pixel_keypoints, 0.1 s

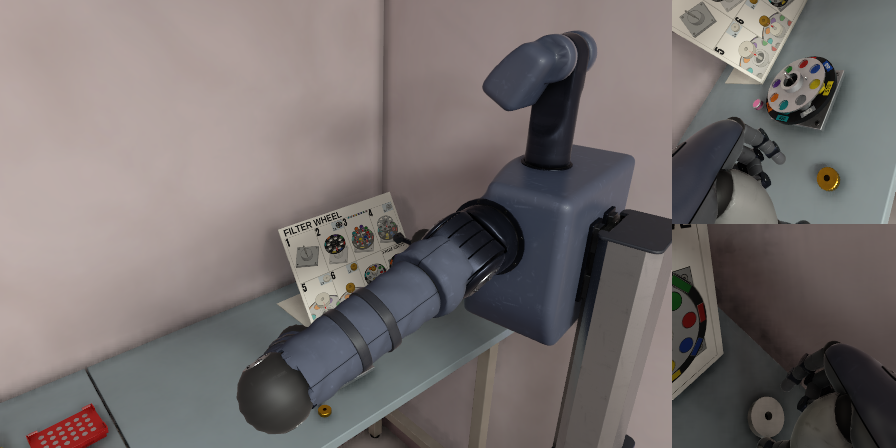R 305 188 1609, 2 91 42, 67 -33 67, 32, tips 15 15 124, 15 79 125, 6 43 74, -10 40 66, -21 39 59. L -48 351 1135, 2 91 42, -2 42 -91, 40, tips 15 -9 124, 15 -84 125, 7 -43 74, -10 -40 66, -21 -39 60. Camera 891, -3 -91 -42

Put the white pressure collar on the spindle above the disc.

R601539500i500500500m500500499r500500499l499500500 L473679496475762496476732496t500500500i500500500m500500499r500500500l500500500
